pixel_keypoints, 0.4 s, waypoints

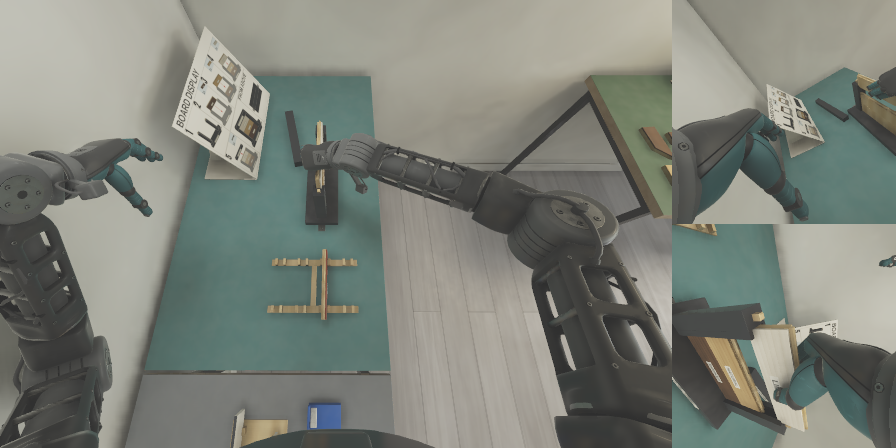R -48 -194 717, 1 -40 92, -99 13 7, 9, tips 15 34 124, 21 59 125, 4 57 125, -13 55 122. L -359 -80 484, 5 31 95, 10 94 -32, 96, tips 15 12 123, 21 -106 124, 4 -106 125, -13 -107 122. Base. Camera 789, 0 -37 -93

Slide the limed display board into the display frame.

R479410506486399506479400505t502529486i499482493m500492496r501497499 L254380500 B499500500
